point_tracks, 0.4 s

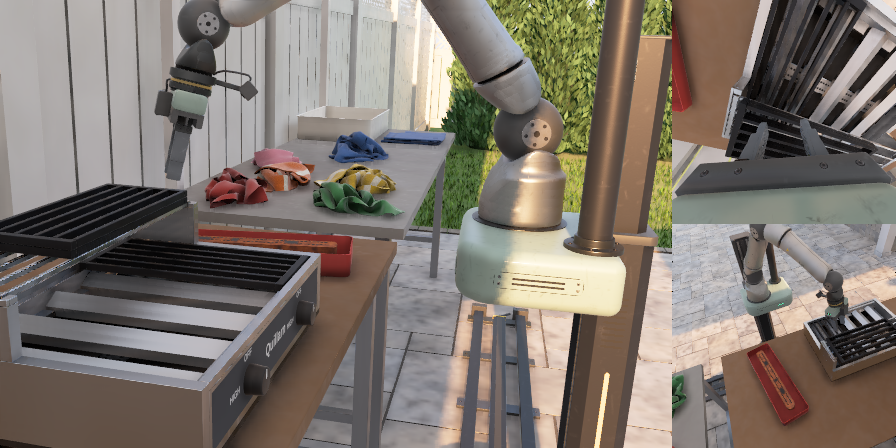R -251 -85 1083, -24 96 16, 27 22 -94, 46. Camera 441, 3 -97 -26
0: (188.6, 91.4, 1.064)
1: (171.3, 165.0, 1.114)
2: (173.8, 171.5, 1.052)

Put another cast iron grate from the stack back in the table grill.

0: (174.4, 73.7, 1.073)
1: (150.6, 147.9, 1.109)
2: (165.1, 153.0, 1.056)
